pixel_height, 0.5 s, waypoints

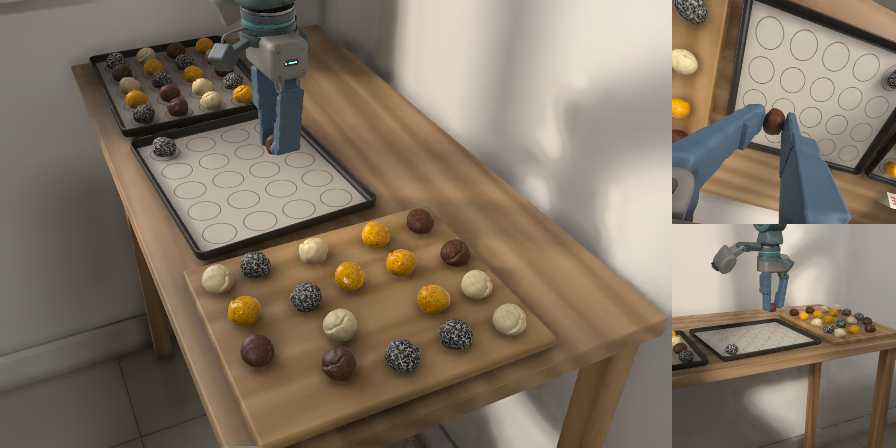R -81 466 826, -1 100 -1, -48 1 88, 25. Camera 555, 0 59 80, 100 0 0

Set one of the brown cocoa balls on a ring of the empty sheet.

R229093073501500500497
